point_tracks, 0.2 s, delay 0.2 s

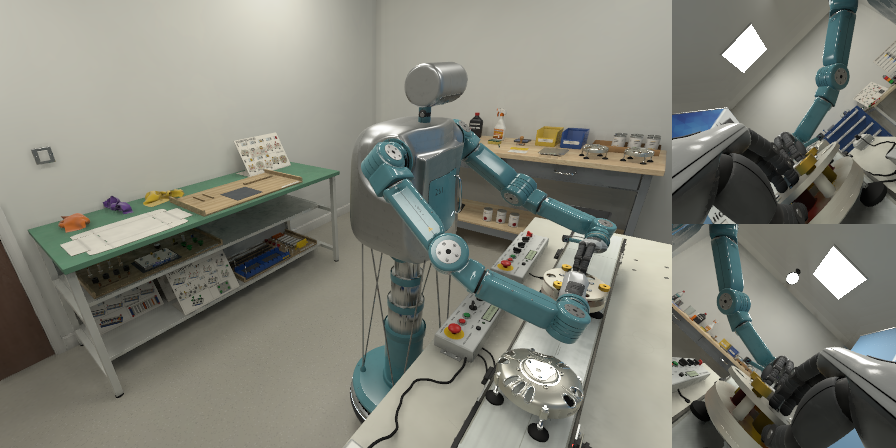R 625 181 930, 51 35 78, 40 -91 15, 18, tips 14 27 124, 23 59 125, 6 62 124. L 702 141 1012, -45 86 -24, 47 46 76, 20, tips 15 -25 123, 24 -59 125, 6 -61 124. Base. Camera 739, -4 -91 -41
0: (571.2, 281.3, 0.836)
1: (568.3, 298.0, 0.927)
2: (572.5, 284.7, 0.933)
3: (0.014, 0.027, 0.124)
4: (0.023, 0.059, 0.125)
5: (0.006, 0.062, 0.124)
10: (589.8, 235.7, 1.040)
11: (577.8, 274.1, 1.027)
12: (578.6, 269.3, 0.996)
13: (0.015, -0.025, 0.123)
14: (0.024, -0.059, 0.125)
15: (0.006, -0.061, 0.124)
base: (0.000, 0.000, 0.000)

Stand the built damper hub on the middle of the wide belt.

0: (570.7, 281.9, 0.836)
1: (567.3, 300.3, 0.926)
2: (572.6, 283.8, 0.933)
3: (0.015, 0.026, 0.124)
4: (0.024, 0.068, 0.126)
5: (0.006, 0.067, 0.125)
10: (589.8, 235.6, 1.041)
11: (577.6, 274.3, 1.031)
12: (578.6, 268.8, 0.996)
13: (0.015, -0.026, 0.125)
14: (0.024, -0.068, 0.126)
15: (0.007, -0.067, 0.125)
